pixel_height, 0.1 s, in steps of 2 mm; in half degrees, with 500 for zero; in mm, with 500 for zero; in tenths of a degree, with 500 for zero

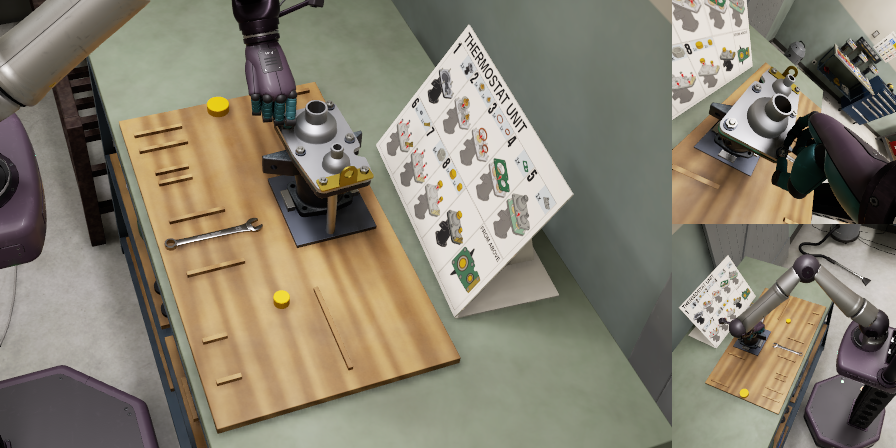R -40 1123 1220, 0 100 0, 33 0 -94, 9, tips 17 30 106, 18 64 108, 6 44 73, -10 40 65, -22 39 58. Base. Camera 2104, 4 75 66, 100 -5 0

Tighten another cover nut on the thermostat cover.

R279118490500495500501t500500500i500500500m500500500r500500500l501500501 B500500500
